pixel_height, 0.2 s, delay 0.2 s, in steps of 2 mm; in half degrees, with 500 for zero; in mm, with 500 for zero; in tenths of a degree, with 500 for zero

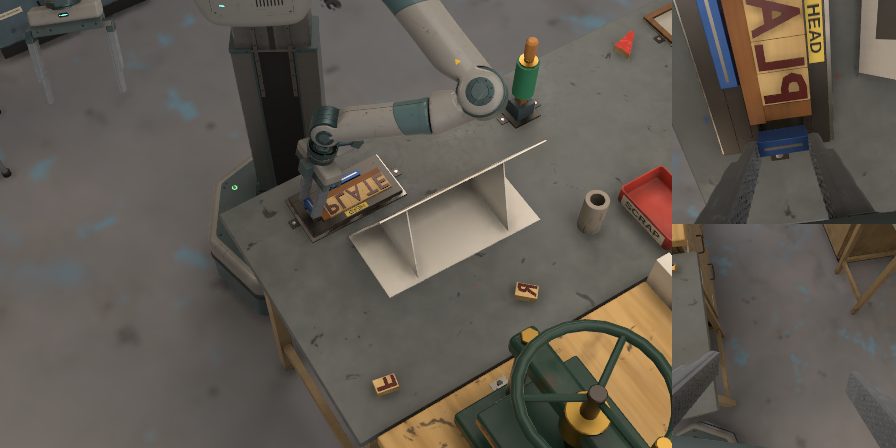R -542 1282 1143, 8 85 -52, -99 0 -15, 128. L -146 1766 1197, -21 97 -12, 51 0 -86, 48. Base. Camera 2682, -4 84 54, 100 5 0

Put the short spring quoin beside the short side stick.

R085090700500500500500 L310205454493501497490 B500500500
